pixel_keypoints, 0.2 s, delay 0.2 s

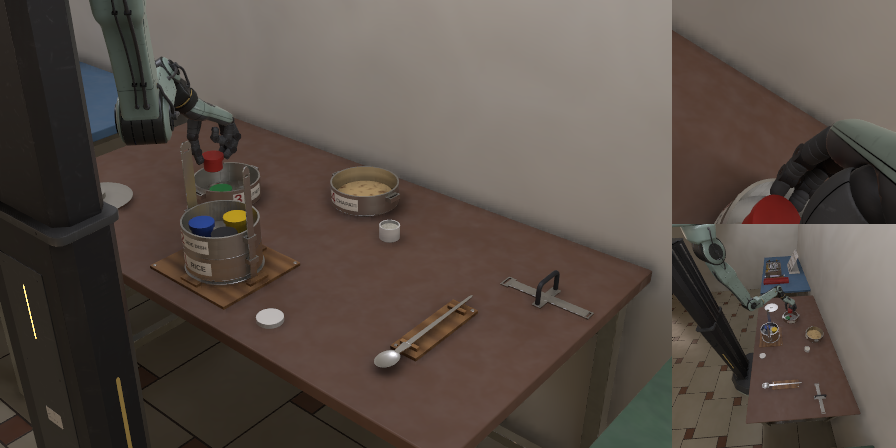R -302 -173 2138, 1 87 49, 81 -29 51, 48, tips 19 20 149, 31 88 150, 7 87 150, -14 51 67. Base. Camera 999, -2 -87 -49

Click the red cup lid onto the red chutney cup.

R374347510370419511388410507t501511499i499494499m500495499r501500500 B500500500
